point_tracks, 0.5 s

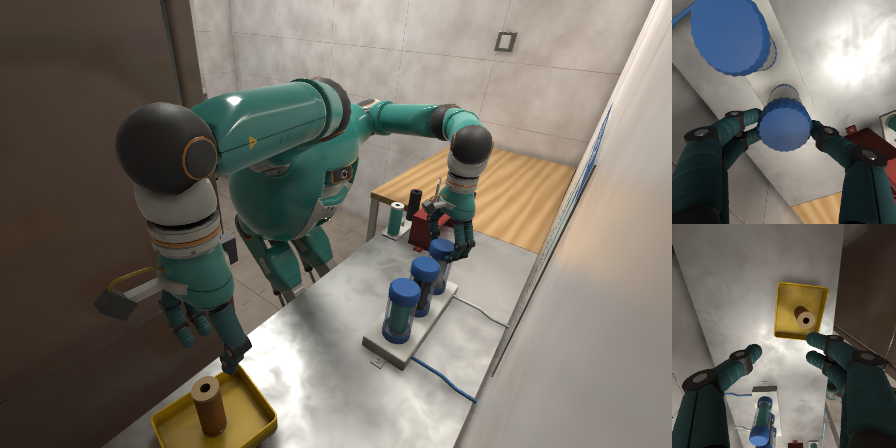R -145 141 387, -5 85 52, -78 -36 51, 49, tips 0 -33 145, 12 32 146, -12 33 146. L 240 52 740, -5 85 52, -37 -50 78, 47, tips 0 34 145, 12 -31 146, -12 -29 146. Base. Camera 565, 5 -85 -52
0: (192.9, 262.8, 0.325)
1: (228.8, 361.4, 0.370)
2: (193.6, 329.4, 0.405)
3: (0.000, -0.033, 0.145)
4: (0.012, 0.032, 0.146)
5: (-0.012, 0.033, 0.146)
10: (455.9, 198.5, 0.677)
11: (434.0, 238.5, 0.766)
12: (452.9, 255.3, 0.714)
13: (0.000, 0.034, 0.145)
14: (0.012, -0.031, 0.146)
15: (-0.012, -0.029, 0.146)
base: (0.000, 0.000, 0.000)

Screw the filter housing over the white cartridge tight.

0: (192.8, 263.6, 0.325)
1: (229.0, 362.5, 0.369)
2: (193.4, 329.9, 0.405)
3: (0.000, -0.034, 0.145)
10: (455.6, 198.4, 0.675)
11: (432.9, 237.7, 0.767)
12: (453.4, 256.3, 0.709)
13: (0.000, 0.038, 0.145)
14: (0.012, -0.035, 0.147)
15: (-0.012, -0.033, 0.147)
